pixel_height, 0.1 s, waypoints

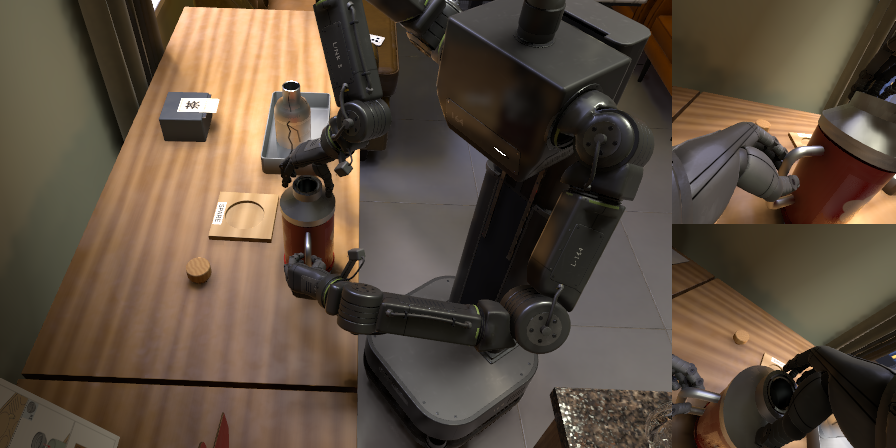R -39 743 766, 0 100 1, -94 0 34, 73, tips 13 -2 104, 17 84 105, 4 83 105, -11 79 102, -23 77 91. L -40 852 679, 2 50 87, 100 1 -2, 12, tips 13 -27 104, 18 -52 105, 3 -51 105, -11 -52 102, -23 -54 91. Base. Camera 964, 1 74 67, 100 -2 0

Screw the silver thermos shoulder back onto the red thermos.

R307186220500430500496t500500500i500496500m500496500r500501500l500503499 L306258112500500500499t500500500i500500500m500500500r500500500l499501500 B500500500
